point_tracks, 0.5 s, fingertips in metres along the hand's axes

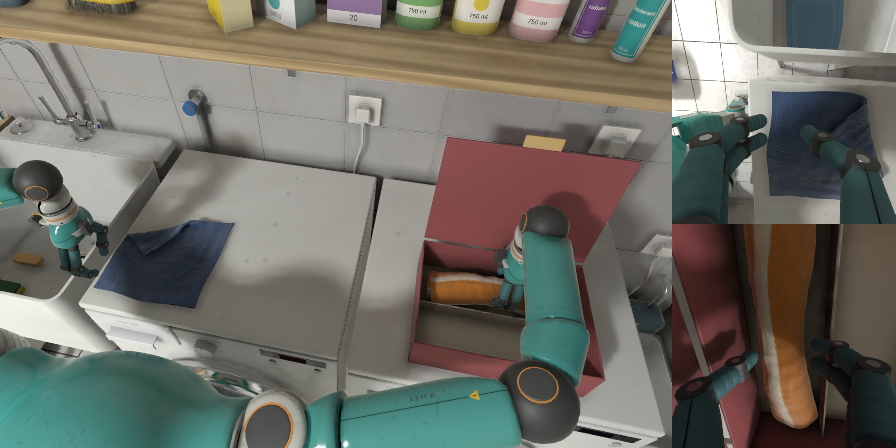R 353 130 893, 4 54 84, -21 83 -52, 58, tips 0 -38 145, 12 38 147, -12 37 147. L -521 79 910, -1 66 75, 21 -74 64, 36, tips 0 27 146, 12 -26 147, -12 -26 147. Base. Camera 835, 0 -65 -76
0: (519.9, 257.7, 0.792)
1: (501.0, 267.9, 0.913)
2: (501.0, 301.1, 0.872)
3 thumb: (0.000, -0.038, 0.145)
4 index: (0.012, 0.038, 0.147)
5 middle: (-0.012, 0.037, 0.147)
10: (68.5, 222.8, 0.819)
11: (102.0, 249.1, 0.928)
12: (86.9, 269.7, 0.892)
13 thumb: (0.000, 0.027, 0.146)
14 index: (0.012, -0.026, 0.147)
15 middle: (-0.012, -0.026, 0.147)
base: (0.000, 0.000, 0.000)

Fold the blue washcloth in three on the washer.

0: (498.7, 247.9, 0.726)
1: (481.0, 261.7, 0.846)
2: (480.1, 295.9, 0.806)
3 thumb: (0.000, -0.037, 0.145)
4 index: (0.012, 0.035, 0.147)
5 middle: (-0.012, 0.036, 0.147)
10: (68.4, 222.8, 0.819)
11: (101.9, 249.1, 0.928)
12: (86.9, 269.7, 0.892)
14 index: (0.012, -0.027, 0.146)
